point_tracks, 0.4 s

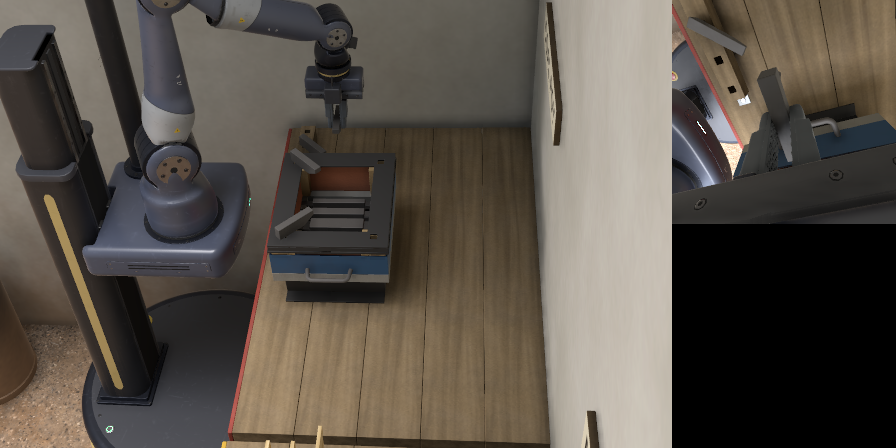R 3 -208 2056, 6 71 70, 99 3 -11, 14. Base. Camera 1465, -8 -71 -69
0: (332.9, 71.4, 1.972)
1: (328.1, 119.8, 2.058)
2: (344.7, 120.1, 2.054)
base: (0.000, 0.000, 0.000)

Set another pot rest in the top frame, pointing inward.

0: (351.4, 80.9, 1.874)
1: (351.3, 129.9, 1.962)
2: (359.8, 133.3, 1.953)
